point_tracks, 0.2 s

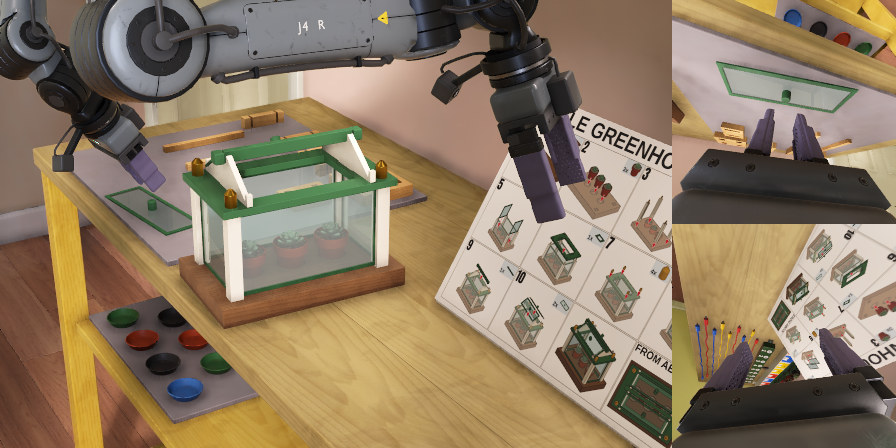R 228 -35 1098, 35 90 25, 39 -39 84, 94. L -288 -72 1649, 42 61 67, -64 -32 70, 28. Base. Camera 688, 0 -91 -42
0: (522.3, 78.8, 1.068)
1: (546.2, 209.8, 1.050)
2: (570.4, 169.6, 1.146)
10: (102.7, 123.0, 1.569)
11: (139.2, 171.3, 1.666)
12: (155.5, 180.5, 1.632)
base: (0.000, 0.000, 0.000)

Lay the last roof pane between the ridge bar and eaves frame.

0: (522.3, 78.9, 1.068)
1: (546.1, 209.9, 1.050)
2: (570.3, 169.7, 1.145)
10: (106.3, 135.8, 1.577)
11: (142.3, 183.2, 1.674)
12: (158.5, 192.6, 1.640)
